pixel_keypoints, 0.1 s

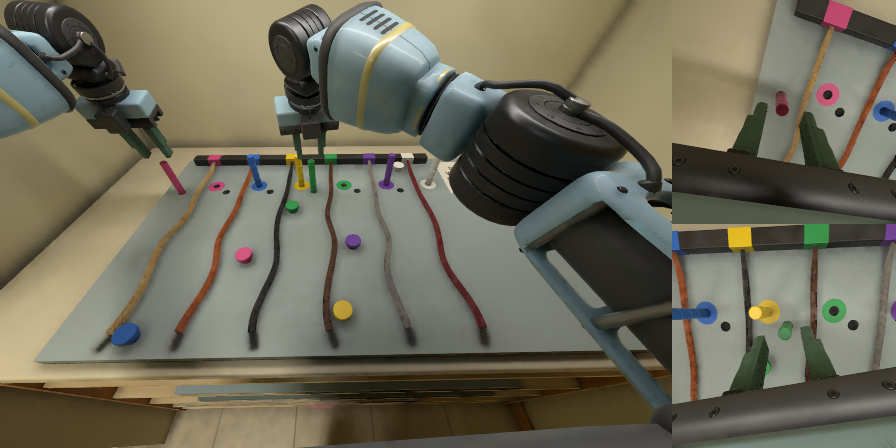R -58 -163 501, -6 42 90, 98 -17 14, 37. L -402 -162 499, -2 53 85, 100 -5 5, 37. Base. Head -3 47. Camera 1193, 0 -68 -73

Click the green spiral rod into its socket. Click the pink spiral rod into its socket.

R472336549464405539485400537 L286331550338404540316405540 B500500500 E500499
